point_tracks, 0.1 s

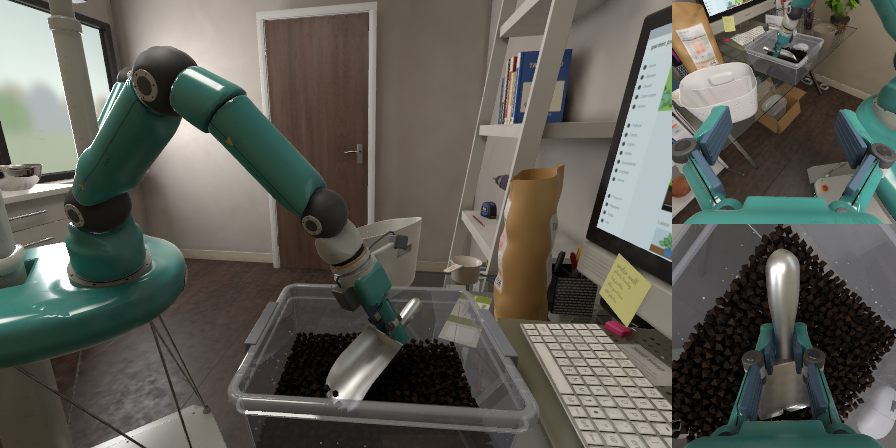R 93 179 561, 48 83 28, 53 -2 -85, 17. L -282 -258 1044, 46 48 -75, -89 21 -41, 96. Camera 427, -2 -97 -26
0: (358.3, 274.8, 0.527)
1: (384.9, 330.4, 0.577)
2: (400.2, 336.1, 0.546)
10: (232.4, 127.0, 1.134)
11: (222.2, 139.8, 1.020)
12: (260.6, 135.5, 1.068)

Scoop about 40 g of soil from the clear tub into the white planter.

0: (353.4, 284.2, 0.525)
1: (378.3, 346.2, 0.561)
2: (386.6, 349.5, 0.544)
10: (232.2, 126.9, 1.133)
11: (222.0, 139.7, 1.020)
12: (260.4, 135.4, 1.067)
